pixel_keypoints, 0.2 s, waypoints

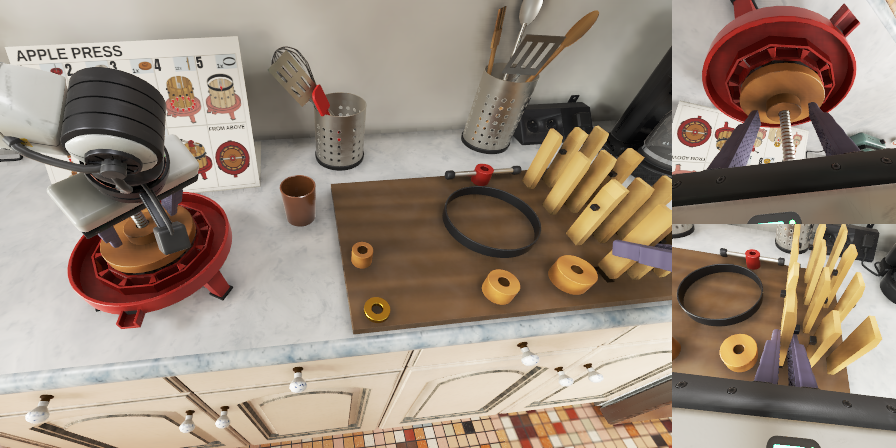R 452 38 479, -9 -14 99, 99 -8 8, 11. L -283 -4 455, -45 28 84, -65 55 -53, 73. Base. Head 1 46. Camera 456, 0 -69 -72

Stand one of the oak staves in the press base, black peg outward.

R886543425789514444801513443 L303436422275517436340463443 B500500500 E500499
